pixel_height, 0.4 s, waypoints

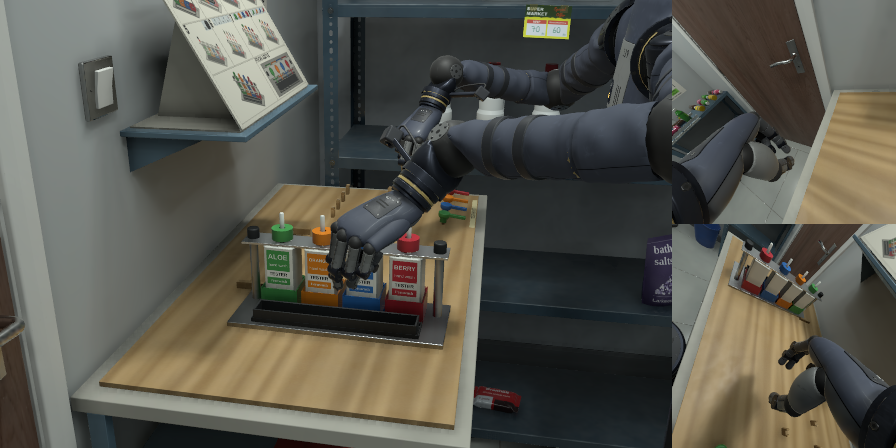R 176 444 1493, -2 100 5, -64 2 -77, 45, tips 15 17 124, 23 77 125, 7 78 125, -10 41 66, -21 39 59. L 10 408 870, -23 97 10, 82 14 56, 0, tips 15 -37 124, 17 -57 126, 6 -44 74, -10 -40 66, -21 -39 60. Base. Camera 610, 0 35 94, 100 1 0

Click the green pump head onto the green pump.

R442188102503450502501t500499500i500501500m500499500r500500500l500500501 L345279202500500500501t500500500i500500500m500500500l501500500 B500500500
